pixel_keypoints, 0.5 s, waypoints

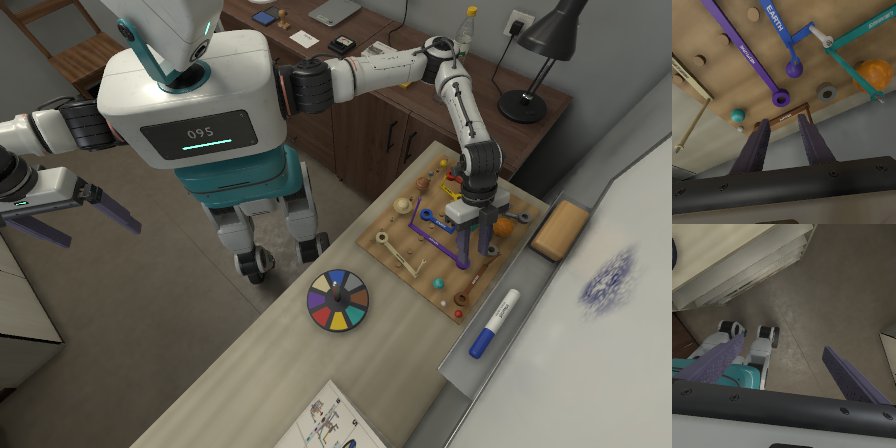R -469 19 594, 5 47 88, -98 19 -5, 128. L 337 74 737, 21 77 60, 92 -37 15, 45. Base. Camera 785, -5 -47 -88

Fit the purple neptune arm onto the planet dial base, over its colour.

R210465500 L629502567638547560617562561 B500500500
